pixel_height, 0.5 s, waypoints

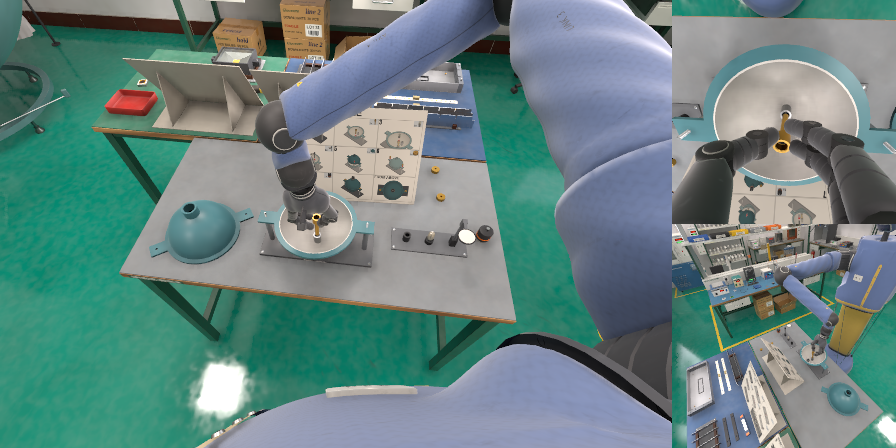R -60 725 511, 8 97 21, -99 5 16, 9, tips 0 -18 176, 15 9 176, -15 18 178. Head -13 55. Camera 871, 0 82 57, 100 0 0

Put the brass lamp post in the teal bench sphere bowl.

R313222137500500500492t500505498i500500500m500491497 E501500
